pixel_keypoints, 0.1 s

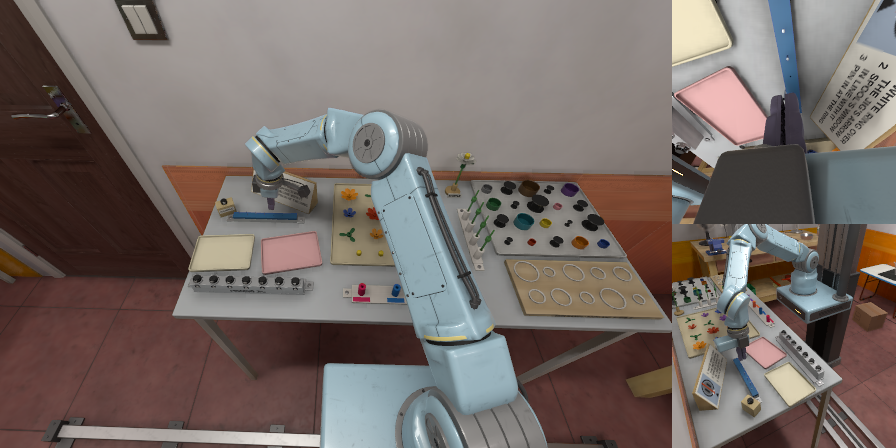R -180 -55 840, -13 60 79, 0 -80 60, 2. Base. Camera 698, 0 -63 -77

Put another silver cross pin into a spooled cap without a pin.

R420435432431479456431473448 B500500500
